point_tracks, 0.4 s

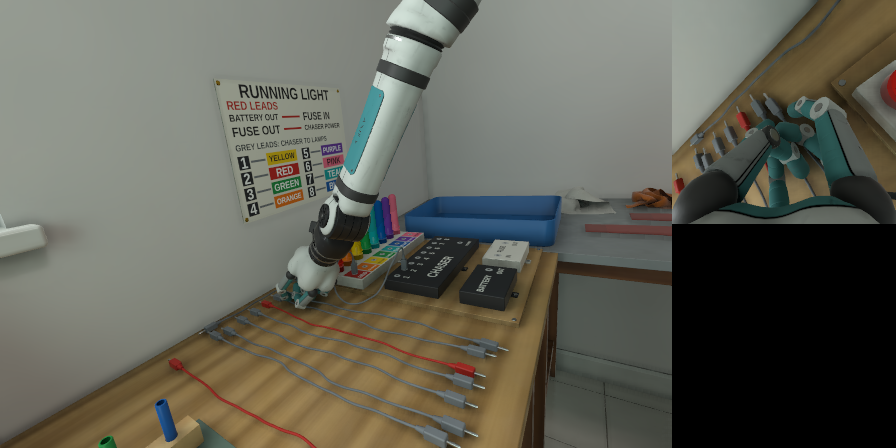R -82 154 698, -38 65 66, 61 71 -35, 18, tips 0 29 99, 19 -6 146, 6 -9 116, -6 -10 116, -19 -6 146. Base. Camera 319, -13 -96 -24
0: (316.4, 262.4, 0.619)
1: (292.6, 286.7, 0.705)
2: (302.4, 300.3, 0.692)
3: (0.000, 0.029, 0.099)
4: (0.019, -0.006, 0.146)
5: (0.006, -0.009, 0.116)
6: (-0.006, -0.010, 0.116)
7: (-0.019, -0.006, 0.146)
base: (0.000, 0.000, 0.000)

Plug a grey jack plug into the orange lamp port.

0: (310.8, 262.9, 0.627)
1: (287.8, 286.6, 0.713)
2: (297.7, 300.5, 0.700)
3: (0.000, 0.028, 0.100)
4: (0.020, -0.006, 0.147)
5: (-0.005, -0.011, 0.106)
6: (0.006, -0.011, 0.105)
